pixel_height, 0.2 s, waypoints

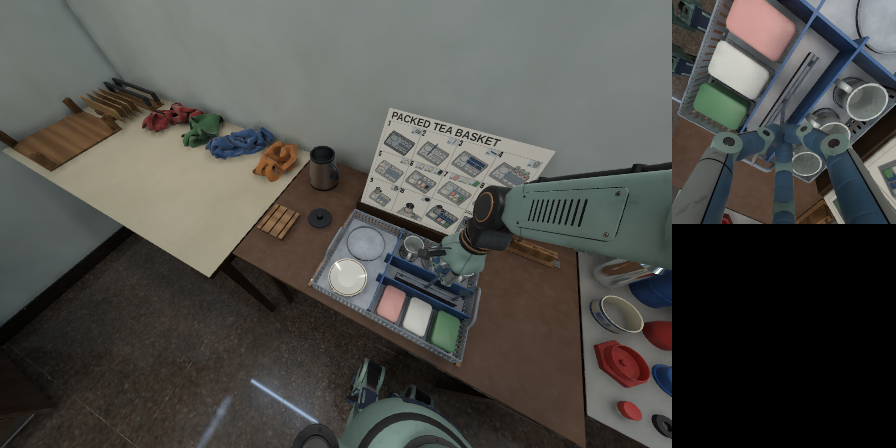R 267 541 198, -2 100 -4, 41 5 91, 0, tips 0 -10 146, 6 4 146, -6 4 145. Base. Head 28 58. Camera 698, 0 85 53, 100 0 0

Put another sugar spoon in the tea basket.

R439273141500500500499t500515491i492488493m504490496 B500500500
